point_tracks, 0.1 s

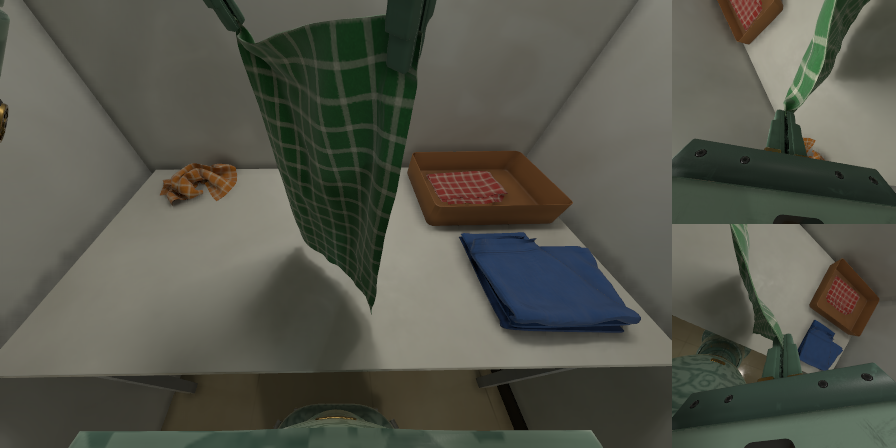R 57 -145 185, 13 31 94, 66 -74 15, 2. L -140 -276 297, 31 32 89, -58 81 -8, 2. Base. Head 0 49. Camera 553, 0 -66 -75
0: (463.8, -346.1, 0.072)
1: (395.9, 55.8, 0.183)
2: (412.1, 39.4, 0.186)
10: (125.3, -148.0, 0.190)
11: (224.3, 21.0, 0.296)
12: (234.7, 8.7, 0.298)
base: (0.000, 0.000, 0.000)
head: (-0.001, 0.850)

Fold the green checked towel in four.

0: (462.1, -286.4, 0.077)
1: (397.4, 69.0, 0.188)
2: (411.9, 54.1, 0.191)
10: (126.2, -139.7, 0.194)
11: (223.0, 24.7, 0.300)
12: (234.6, 11.2, 0.302)
